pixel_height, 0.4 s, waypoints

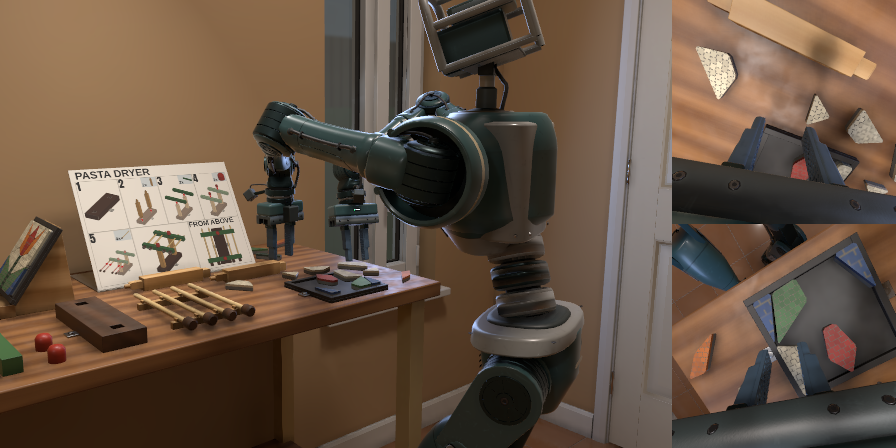R 50 337 1500, 9 97 -23, -92 -1 -39, 31. L -129 330 1504, 0 100 0, 64 0 77, 43. Base. Camera 405, 0 17 99, 100 0 0

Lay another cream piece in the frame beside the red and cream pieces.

R346238077513448509500 L290254062 B500500500
